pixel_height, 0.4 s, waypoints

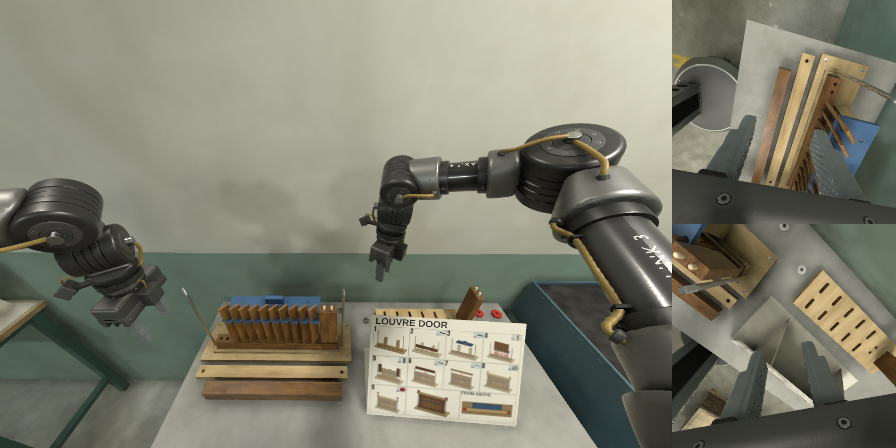R 132 465 442, -1 100 0, 59 0 81, 34. L -392 451 282, 0 100 0, -2 0 100, 52. Base. Camera 835, 0 56 83, 100 0 0

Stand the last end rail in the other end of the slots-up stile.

R431273342499541500501 L154322384 B500500500
